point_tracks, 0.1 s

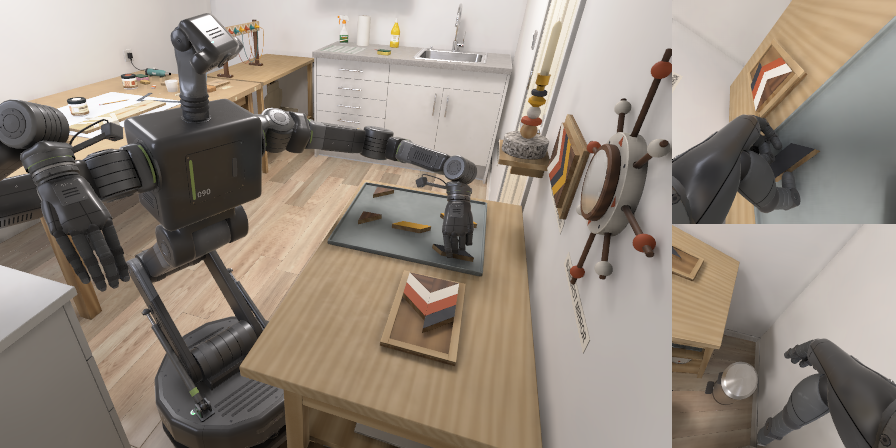R -368 56 663, -2 85 53, 71 39 -59, 96, tips 15 -12 123, 21 106 124, 4 106 125, -13 107 122, -28 104 102. L 312 77 1125, 14 87 47, 31 -49 81, 21, tips 17 -22 107, 17 -72 108, 7 -44 74, -10 -40 66, -21 -39 59. Base. Camera 663, 2 -85 -53
0: (82.3, 191.4, 0.600)
1: (91.4, 243.2, 0.697)
2: (119.0, 275.1, 0.628)
3: (0.015, -0.012, 0.123)
4: (0.021, 0.106, 0.124)
5: (0.004, 0.106, 0.125)
6: (-0.013, 0.107, 0.122)
7: (-0.028, 0.104, 0.102)
10: (450.0, 212.2, 1.068)
11: (451.0, 247.2, 1.142)
12: (449.6, 255.4, 1.108)
13: (0.017, -0.022, 0.107)
14: (0.017, -0.072, 0.108)
15: (0.007, -0.044, 0.074)
16: (-0.010, -0.040, 0.066)
17: (-0.021, -0.039, 0.059)
base: (0.000, 0.000, 0.000)

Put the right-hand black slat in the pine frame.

0: (82.1, 191.5, 0.599)
1: (91.3, 243.2, 0.697)
2: (118.9, 275.1, 0.628)
10: (450.0, 212.6, 1.066)
11: (451.0, 247.6, 1.140)
12: (449.6, 255.9, 1.106)
17: (-0.022, -0.039, 0.059)
